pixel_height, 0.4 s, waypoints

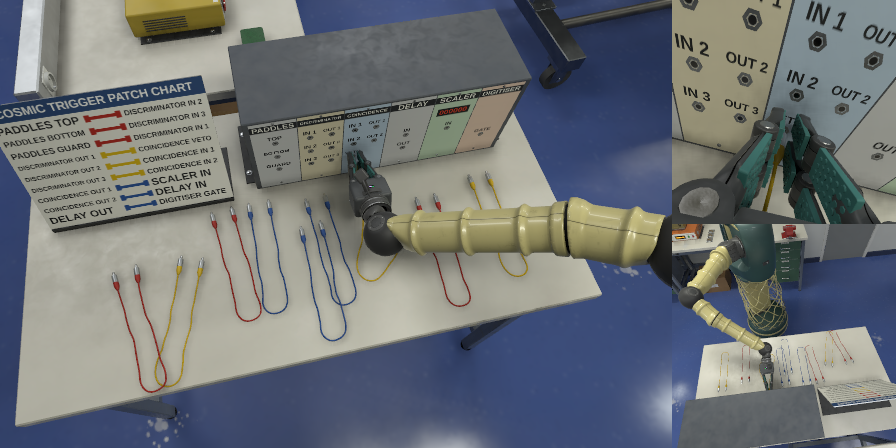R 67 893 585, -21 34 92, 98 0 22, 11. Camera 989, 2 90 44, 100 -2 0

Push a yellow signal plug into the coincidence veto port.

R354159097500500500489
